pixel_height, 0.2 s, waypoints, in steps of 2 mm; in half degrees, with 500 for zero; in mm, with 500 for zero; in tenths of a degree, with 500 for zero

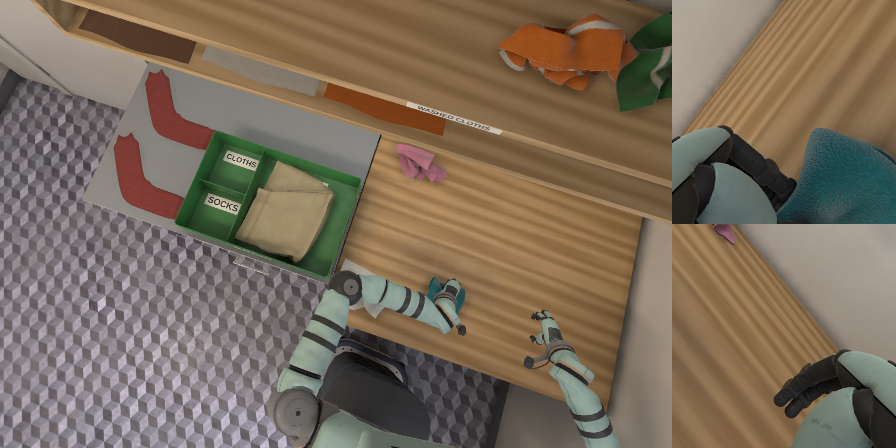R 562 1145 -60, 0 100 0, 24 0 97, 44, tips 13 11 104, 18 67 105, 4 68 105. L 351 1263 48, 0 100 0, -52 0 -85, 12, tips 15 -16 105, 18 -41 105, 4 -41 107. Base. Camera 2073, 0 98 21, 100 0 0

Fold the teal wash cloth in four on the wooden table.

R533326464500500500501t500499500i500500500m500500500 L445290404500500500488t500474492i498507495m500500497
